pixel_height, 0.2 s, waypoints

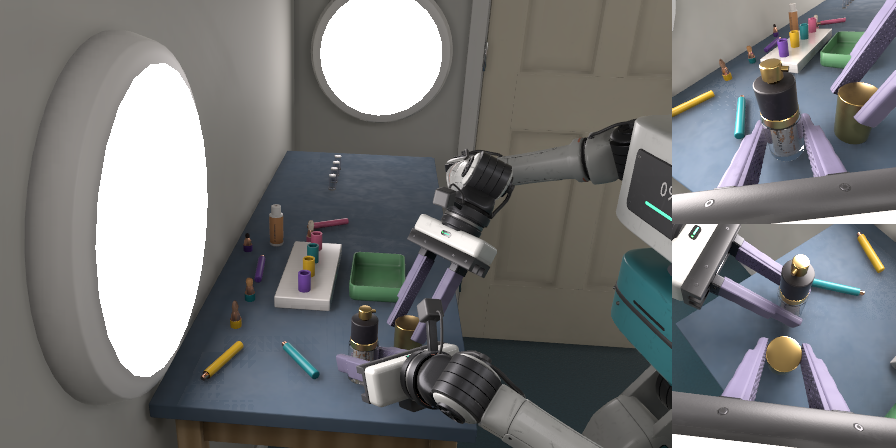R 121 534 840, -45 83 -34, -61 0 80, 43. L 47 564 798, -42 42 80, 89 0 46, 43. Base. Camera 590, 1 40 92, 100 -2 0

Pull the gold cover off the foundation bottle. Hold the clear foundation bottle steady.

R407327055500500500521 L359357026500500500490
